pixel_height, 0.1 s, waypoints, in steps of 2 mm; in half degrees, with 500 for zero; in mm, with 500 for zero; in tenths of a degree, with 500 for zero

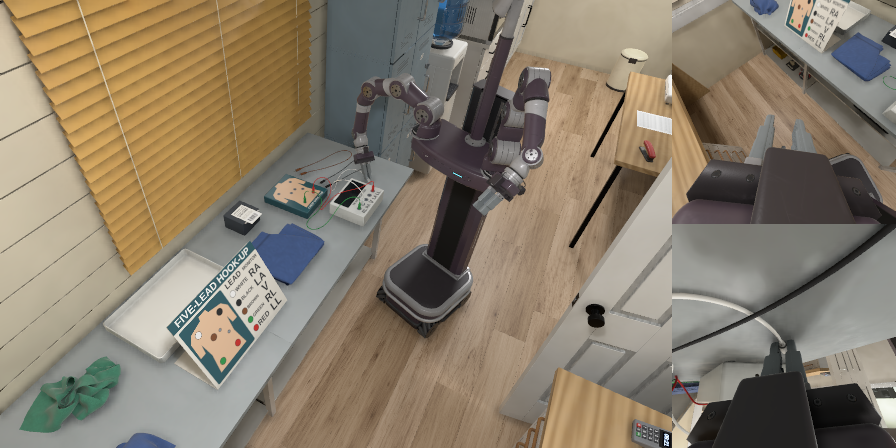R 218 1454 1817, 23 77 -60, 93 1 37, 10. L 517 997 1099, -64 69 -35, -25 24 94, 28. Base. Camera 2253, 3 70 71, 100 -4 0

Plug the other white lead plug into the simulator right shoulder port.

R371173422493482503490 L480207628500500500500 B500500501
